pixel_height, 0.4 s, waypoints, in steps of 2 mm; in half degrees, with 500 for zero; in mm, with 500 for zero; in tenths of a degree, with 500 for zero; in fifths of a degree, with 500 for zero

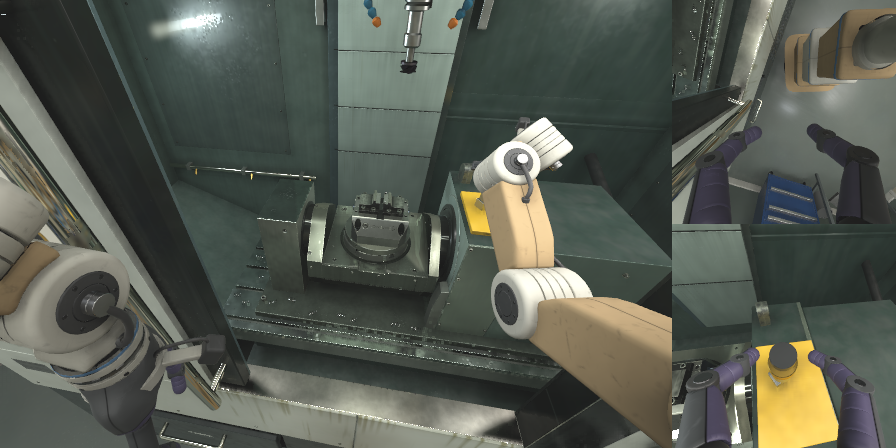R 384 358 608, 26 64 72, 94 0 -34, 56, tips 0 -37 146, 0 36 147. L -191 396 120, 0 100 0, 27 0 -96, 52, tips 0 35 146, 0 -34 147. Base. Head -15 40. Camera 1627, 0 64 76, 100 0 0

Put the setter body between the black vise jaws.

R488193607534538480501t500500500i500500500 L173414616t500500500i500499500 B500500500
